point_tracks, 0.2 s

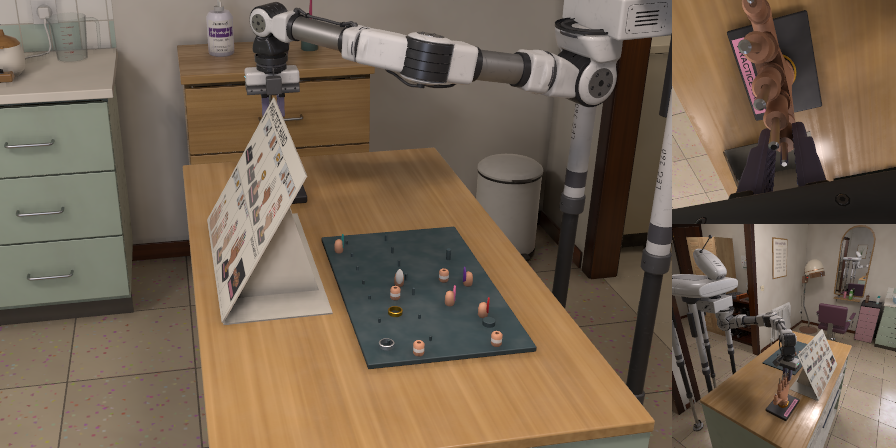R -134 -217 1961, 1 90 43, 99 -8 15, 18. Base. Camera 825, 0 -90 -43
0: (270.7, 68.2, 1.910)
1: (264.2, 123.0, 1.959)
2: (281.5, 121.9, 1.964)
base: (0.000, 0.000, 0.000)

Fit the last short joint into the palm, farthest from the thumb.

0: (270.8, 71.7, 1.913)
1: (261.5, 126.5, 1.961)
2: (284.3, 125.1, 1.968)
